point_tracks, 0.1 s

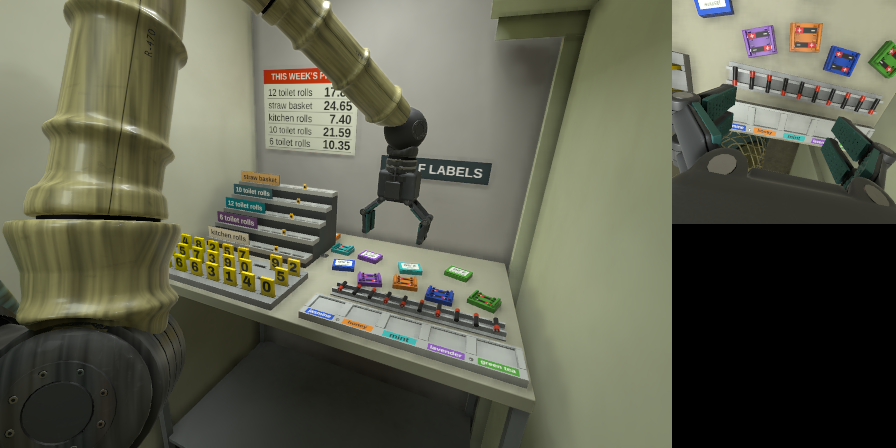R 131 27 695, -5 95 30, 88 18 -44, 112. Camera 1249, 4 -95 -30
0: (398.4, 182.2, 0.659)
1: (365.8, 229.2, 0.724)
2: (421.9, 240.7, 0.666)

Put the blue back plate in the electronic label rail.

0: (412.2, 194.1, 0.675)
1: (379.1, 239.1, 0.740)
2: (435.0, 251.0, 0.682)
